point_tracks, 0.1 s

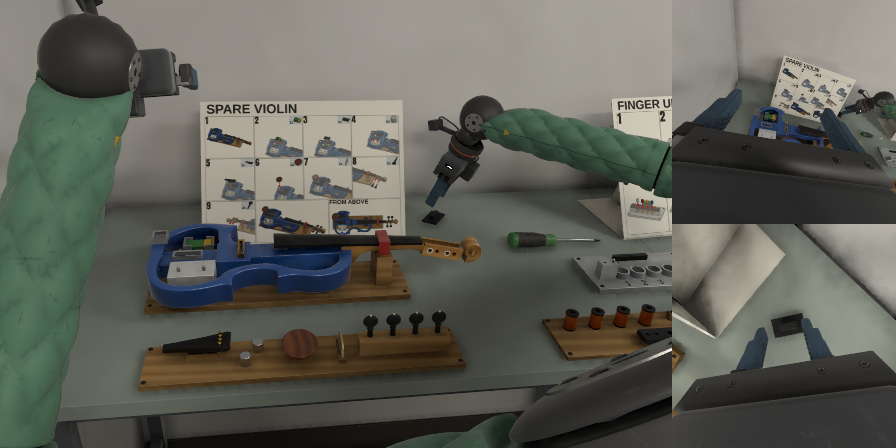R 222 -63 1366, -33 72 61, 51 -41 76, 48. L -242 -176 780, -7 -13 99, 99 -9 6, 110. Base. Camera 1503, 1 -88 -47
0: (460.8, 151.6, 1.292)
1: (429.8, 200.4, 1.340)
2: (441.8, 188.9, 1.391)
10: (116.2, 72.7, 0.661)
11: (194.9, 79.6, 0.784)
12: (90.3, 87.3, 0.776)
base: (0.000, 0.000, 0.000)

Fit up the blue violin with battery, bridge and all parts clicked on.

0: (460.7, 152.2, 1.293)
1: (429.7, 200.9, 1.341)
2: (441.6, 189.4, 1.392)
10: (116.4, 72.8, 0.661)
11: (195.0, 79.6, 0.784)
12: (90.5, 87.3, 0.776)
